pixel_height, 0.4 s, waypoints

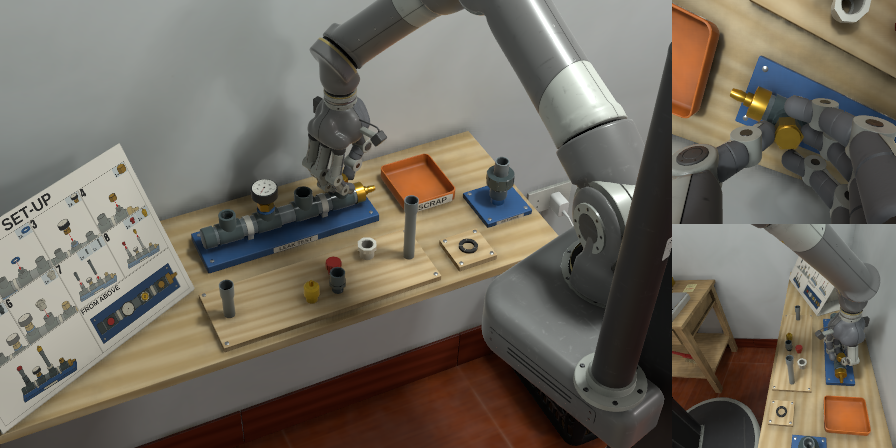R -4 1311 1529, 0 100 0, -70 0 -72, 23, tips 0 -20 174, 30 9 174, 0 26 178, -30 9 174. Base. Camera 1395, -1 68 73, 100 1 0

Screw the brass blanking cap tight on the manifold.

R339175085501587500485t500521491i500497500m500480494r500497500 B500500500
